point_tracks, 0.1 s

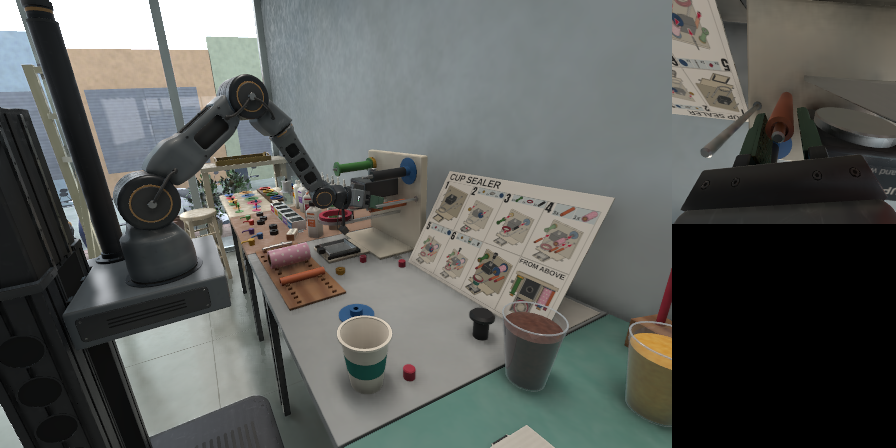R 130 -66 1021, 92 13 37, -37 -1 93, 33. Base. Camera 452, -7 -95 -32
0: (341.2, 196.6, 0.976)
1: (379.3, 202.0, 0.996)
2: (371.2, 202.8, 1.045)
base: (0.000, 0.000, 0.000)

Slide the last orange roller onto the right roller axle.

0: (334.8, 197.3, 0.969)
1: (373.4, 202.8, 0.987)
2: (365.8, 203.3, 1.037)
